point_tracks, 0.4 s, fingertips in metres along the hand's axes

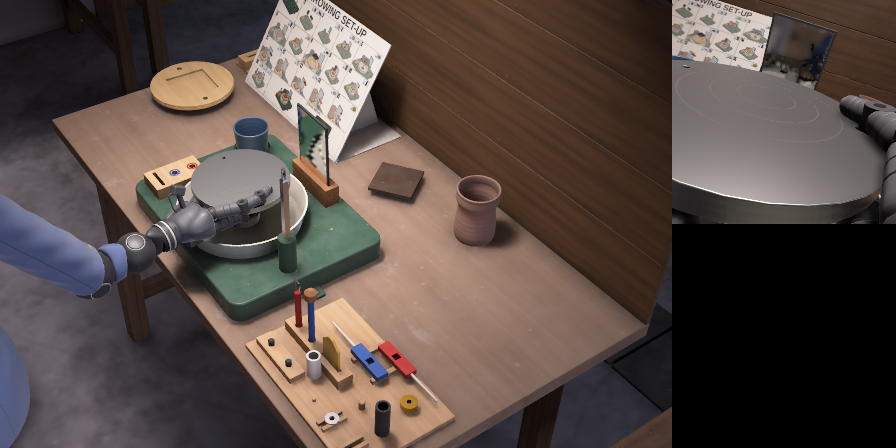R -183 -65 1926, 73 -45 51, 66 30 -69, 64, tips 0 -53 176, 15 61 180, -15 6 178. Base. Camera 2106, 0 -76 -65
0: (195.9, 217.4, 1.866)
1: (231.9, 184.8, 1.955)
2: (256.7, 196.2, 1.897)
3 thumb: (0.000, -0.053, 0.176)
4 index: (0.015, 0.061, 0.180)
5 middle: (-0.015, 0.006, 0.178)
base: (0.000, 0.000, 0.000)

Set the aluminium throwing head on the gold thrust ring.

0: (195.9, 218.6, 1.867)
1: (234.0, 188.2, 1.954)
2: (254.6, 197.7, 1.907)
3 thumb: (0.000, -0.031, 0.174)
4 index: (0.015, 0.060, 0.180)
5 middle: (-0.015, -0.019, 0.164)
